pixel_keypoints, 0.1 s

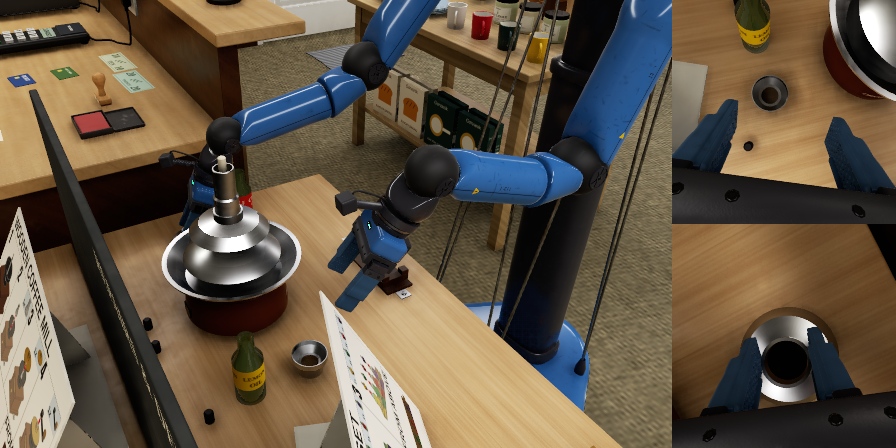R -309 9 1268, -43 79 43, -23 -55 80, 42. L 10 90 934, -55 73 42, -13 -57 81, 80. Base. Camera 769, 1 -82 -57

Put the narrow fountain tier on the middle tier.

R371422491352505494350484488 L551501500 B500500500
